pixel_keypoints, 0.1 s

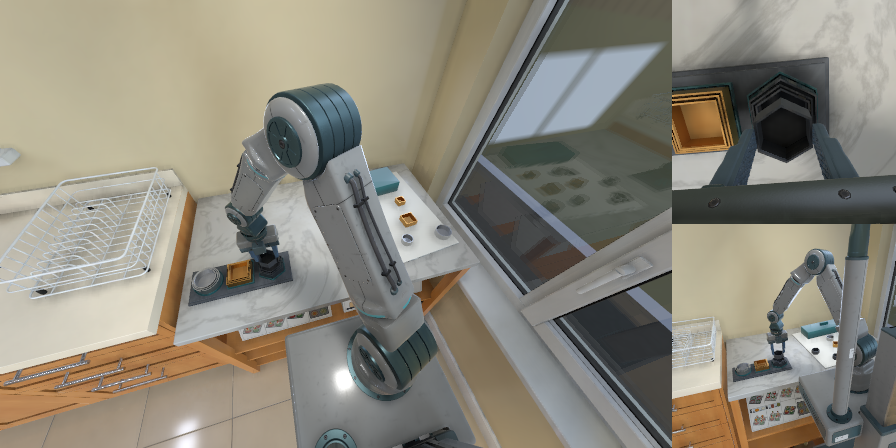R -228 103 734, 0 62 78, 96 -21 16, 53. Base. Head -15 51. Camera 736, 0 -64 -77

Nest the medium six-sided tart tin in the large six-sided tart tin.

R421515507421550508440543505 B500500500 E500500
